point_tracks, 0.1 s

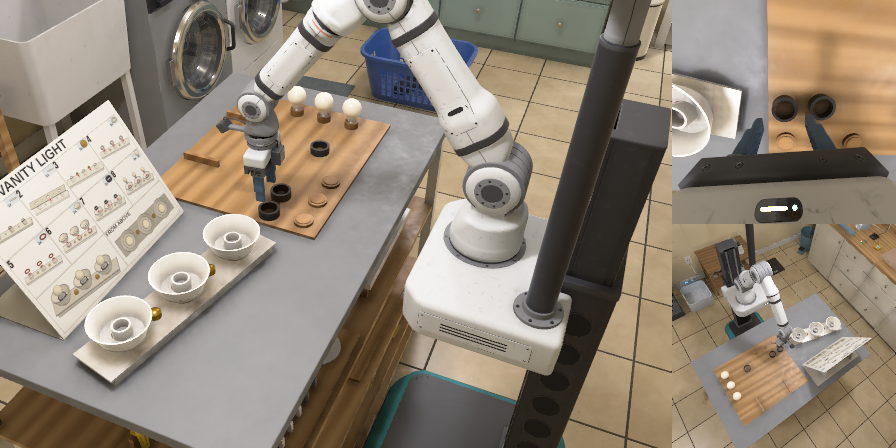R -157 -84 1529, 0 74 67, 26 -65 71, 59. Base. Camera 1015, 2 -77 -64
0: (260.9, 141.6, 1.448)
1: (258.9, 196.6, 1.501)
2: (270.7, 174.9, 1.558)
base: (0.000, 0.000, 0.000)

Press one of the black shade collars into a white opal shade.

0: (262.3, 148.1, 1.467)
1: (257.5, 202.4, 1.518)
2: (272.8, 182.3, 1.574)
